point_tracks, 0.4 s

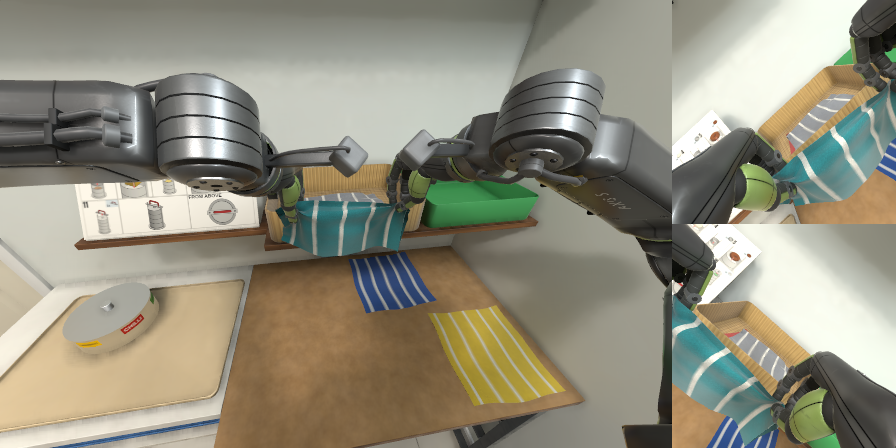R 114 -37 400, -9 63 77, -29 -76 59, 0, tips 18 40 122, 23 56 123, 3 45 124, -10 43 56, -22 42 51. L -71 -20 382, 0 63 77, -4 77 -63, 0, tips 14 -38 125, 23 -49 125, 3 -47 126, -10 -43 56, -22 -42 51. Base. Head -9 34. Camera 1451, 0 -82 -57
0: (426.2, 140.7, 0.308)
1: (401.6, 206.2, 0.394)
2: (396.5, 198.3, 0.406)
3: (0.018, 0.040, 0.122)
4: (0.023, 0.056, 0.123)
5: (0.003, 0.045, 0.124)
6: (-0.010, 0.043, 0.056)
7: (-0.022, 0.042, 0.051)
10: (279.7, 148.7, 0.289)
11: (292.2, 215.7, 0.376)
12: (294.0, 207.0, 0.388)
13: (0.014, -0.038, 0.125)
14: (0.023, -0.049, 0.125)
15: (0.003, -0.047, 0.126)
16: (-0.010, -0.043, 0.056)
17: (-0.022, -0.042, 0.051)
base: (0.000, 0.000, 0.000)
head: (-0.150, 0.602)

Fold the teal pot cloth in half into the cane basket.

0: (440.2, 105.8, 0.297)
1: (409.8, 178.8, 0.387)
2: (404.6, 171.1, 0.398)
3: (0.017, 0.049, 0.119)
4: (0.022, 0.053, 0.122)
5: (0.005, 0.038, 0.121)
7: (-0.021, 0.041, 0.051)
10: (286.8, 110.5, 0.279)
11: (298.9, 185.9, 0.370)
12: (300.5, 177.5, 0.382)
13: (0.017, -0.059, 0.118)
14: (0.021, -0.039, 0.121)
15: (0.005, -0.039, 0.121)
